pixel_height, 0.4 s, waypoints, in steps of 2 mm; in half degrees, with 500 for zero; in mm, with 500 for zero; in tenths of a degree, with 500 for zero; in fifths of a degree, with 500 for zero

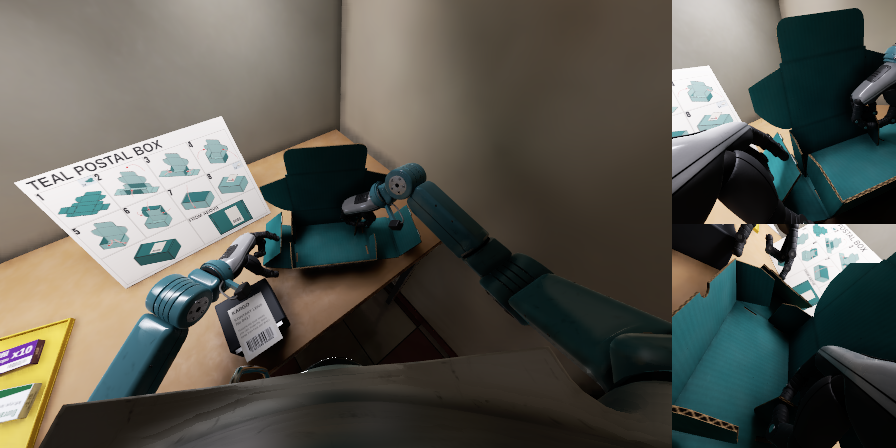R 58 535 387, 6 100 5, -95 4 29, 0, tips 18 36 105, 20 50 106, 7 45 62. L -155 494 265, 49 83 26, 15 21 -97, 50, tips 14 -2 125, 22 -91 126, 6 -44 74. Base. Head -6 54. Camera 1415, 0 81 59, 100 0 0

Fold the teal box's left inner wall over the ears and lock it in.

R355227434499500499500t503521487i504482486m500500501 L286256459524477507498t500500500i498504501m500500500
